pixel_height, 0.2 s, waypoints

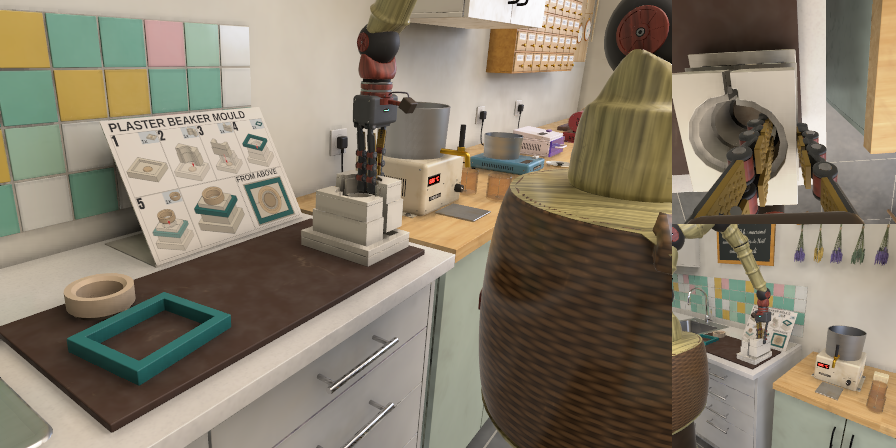R 83 259 1062, 0 100 0, 64 0 77, 22. Camera 403, 1 32 95, 100 -2 0

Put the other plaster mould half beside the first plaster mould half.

R369181143500500500479
